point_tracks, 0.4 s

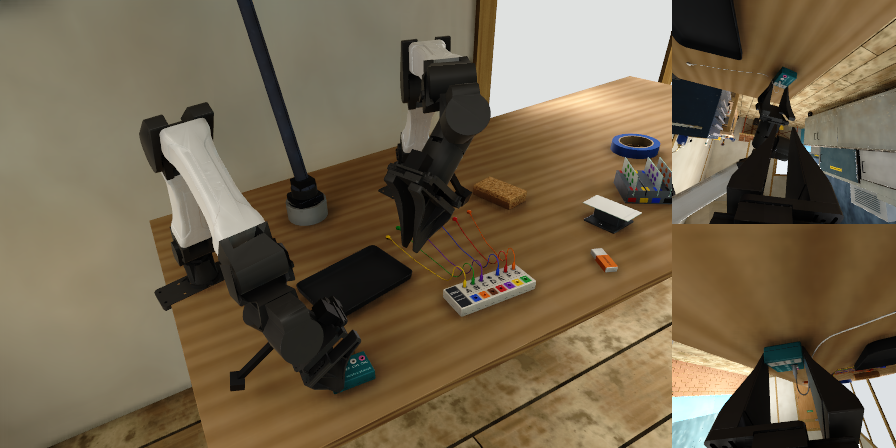R -7 235 722, 65 51 56, -34 -47 81, 44. L 118 29 715, -49 87 -2, 63 34 -70, 19. Camera 603, -10 -84 -54
0: (274.5, 346.9, 0.655)
1: (337.7, 390.6, 0.696)
2: (324.0, 359.9, 0.749)
10: (449.7, 173.4, 0.717)
11: (421.7, 246.5, 0.701)
12: (402.6, 237.2, 0.728)

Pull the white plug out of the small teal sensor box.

0: (274.6, 328.1, 0.637)
1: (341.6, 364.6, 0.687)
2: (328.0, 339.6, 0.730)
10: (443.4, 178.3, 0.713)
11: (413.0, 250.5, 0.692)
12: (394.3, 241.1, 0.720)
